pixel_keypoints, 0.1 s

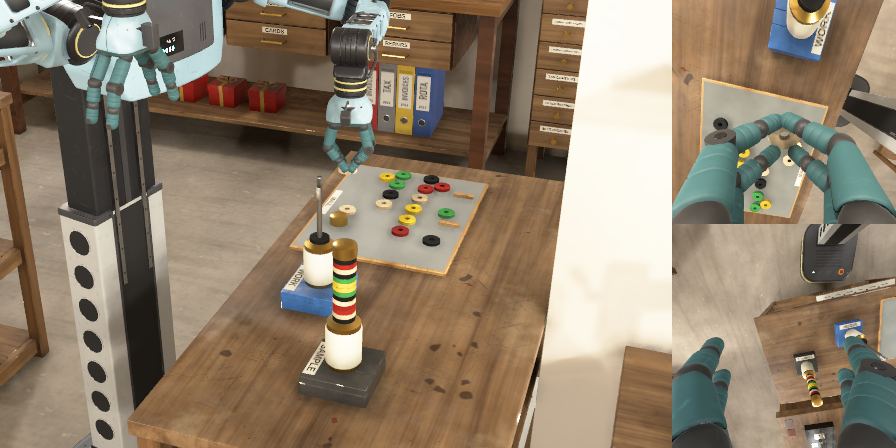R -291 -174 1385, -1 88 47, 52 -40 76, 112, tips 19 -66 131, 19 66 131, -19 66 131, -19 -66 131. L 23 -114 1805, -2 91 41, -99 -7 10, 0, tips 20 4 128, 19 -8 129, -19 -11 130, -19 12 130. Base. Camera 953, 1 -88 -47

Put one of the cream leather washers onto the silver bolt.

R291196500t500500500i500500500m500500500r500500500 L503294466496390465506391465t498492496i500518490m500520490r500479489 B500500500
